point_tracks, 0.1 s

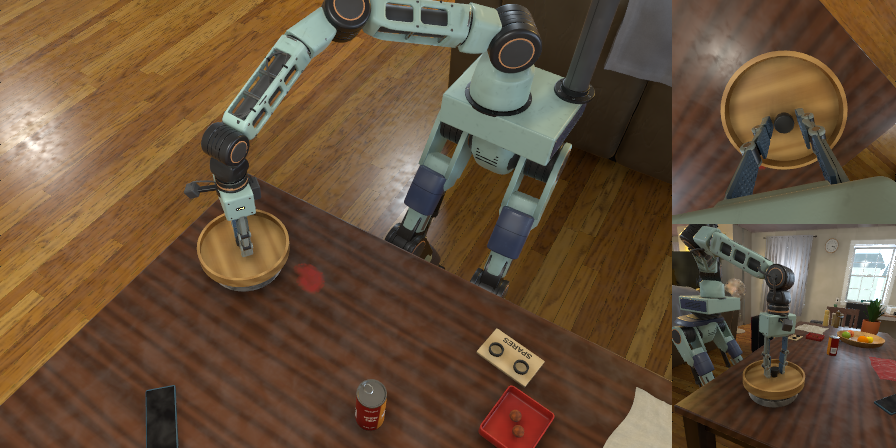R -204 33 1374, 0 64 77, -36 -71 60, 42. Camera 1147, -1 -65 -76
0: (235.0, 201.6, 1.282)
1: (245.7, 248.8, 1.356)
2: (237.9, 228.1, 1.393)

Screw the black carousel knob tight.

0: (235.1, 201.4, 1.282)
1: (245.6, 248.5, 1.356)
2: (237.8, 227.8, 1.393)
